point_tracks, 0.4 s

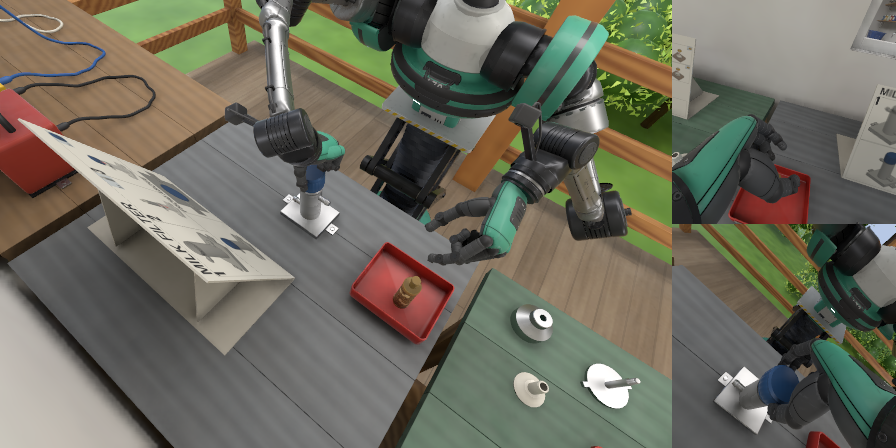R -48 -98 644, -8 53 84, 47 -72 51, 47, tips 14 15 124, 24 77 125, 6 76 125, -10 43 56, -22 42 51. L 155 27 498, -76 30 58, 9 -83 55, 25, tips 15 -19 124, 15 -74 125, 6 -44 74, -10 -40 66, -22 -39 60. Base. Camera 1480, 9 -54 -83
0: (312.5, 127.7, 0.543)
1: (302.3, 185.4, 0.627)
2: (319.3, 164.0, 0.661)
3: (0.014, 0.015, 0.124)
4: (0.024, 0.077, 0.125)
5: (0.006, 0.076, 0.125)
6: (-0.010, 0.043, 0.056)
7: (-0.022, 0.042, 0.051)
10: (517.6, 216.3, 0.428)
11: (432.8, 228.4, 0.510)
12: (435.2, 253.3, 0.485)
13: (0.015, -0.019, 0.124)
14: (0.015, -0.074, 0.125)
15: (0.006, -0.044, 0.074)
16: (-0.010, -0.040, 0.066)
17: (-0.022, -0.039, 0.060)
base: (0.000, 0.000, 0.000)

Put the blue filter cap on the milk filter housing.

0: (312.7, 129.7, 0.547)
1: (299.8, 180.3, 0.639)
2: (322.5, 171.7, 0.657)
3: (0.017, 0.042, 0.118)
4: (0.022, 0.063, 0.123)
5: (0.006, 0.064, 0.122)
6: (-0.010, 0.042, 0.056)
7: (-0.021, 0.041, 0.051)
10: (517.8, 216.0, 0.428)
11: (432.9, 228.2, 0.510)
12: (435.3, 252.9, 0.485)
16: (-0.010, -0.040, 0.065)
